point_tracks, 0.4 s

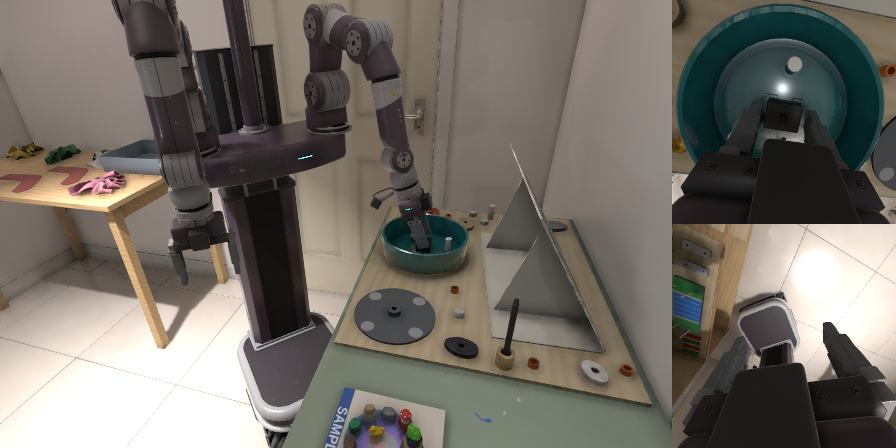R -258 98 773, 6 88 47, -95 19 -23, 94. L 231 34 984, 37 86 35, -31 47 -83, 56. Base. Camera 1367, -6 -88 -47
0: (196.1, 219.1, 0.717)
1: (237.9, 264.7, 0.786)
2: (180.9, 276.8, 0.760)
10: (408.9, 195.5, 0.942)
11: (421.3, 243.5, 0.952)
12: (424.5, 229.1, 1.015)
base: (0.000, 0.000, 0.000)

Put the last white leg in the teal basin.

0: (195.9, 219.1, 0.717)
1: (237.8, 264.7, 0.786)
2: (180.8, 276.8, 0.760)
10: (410.9, 185.4, 0.930)
11: (423.1, 232.1, 0.950)
12: (425.4, 222.1, 0.995)
